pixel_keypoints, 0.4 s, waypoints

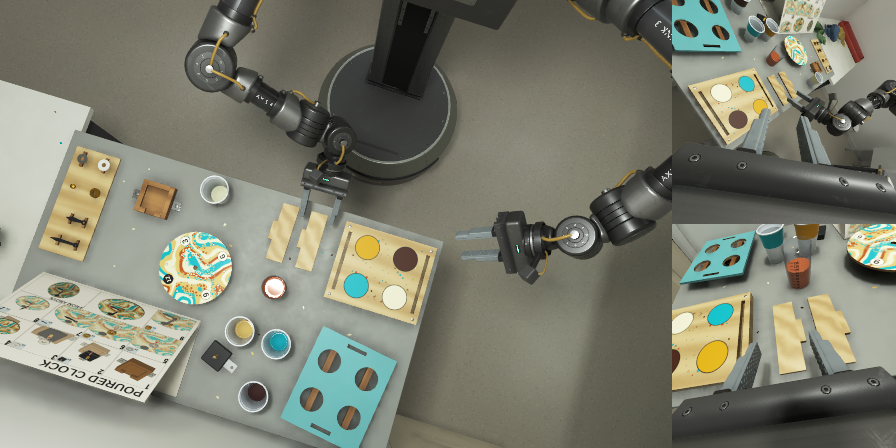R -44 -22 1285, -23 86 46, -96 -27 2, 63. L 257 43 1042, -83 9 55, -34 -86 -38, 36. Base. Camera 1344, 1 -13 -99

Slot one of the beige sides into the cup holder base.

R491434545496503543465490543 L689525500 B500500500
